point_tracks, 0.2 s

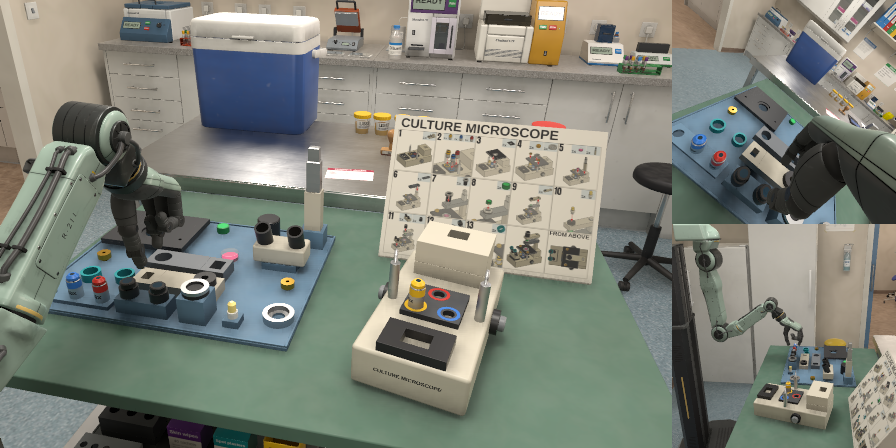R -304 38 859, -2 89 45, 13 -44 89, 24, tips 20 26 149, 20 86 150, 8 52 89, -13 49 80. Camera 561, 3 -89 -45
0: (136.7, 177.8, 0.805)
1: (141.8, 253.3, 0.839)
2: (153.8, 240.2, 0.878)
3: (0.020, 0.026, 0.149)
4: (0.020, 0.086, 0.150)
5: (0.008, 0.052, 0.089)
6: (-0.013, 0.049, 0.080)

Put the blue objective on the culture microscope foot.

0: (105.8, 181.7, 0.818)
1: (112.7, 256.1, 0.852)
2: (123.5, 242.7, 0.892)
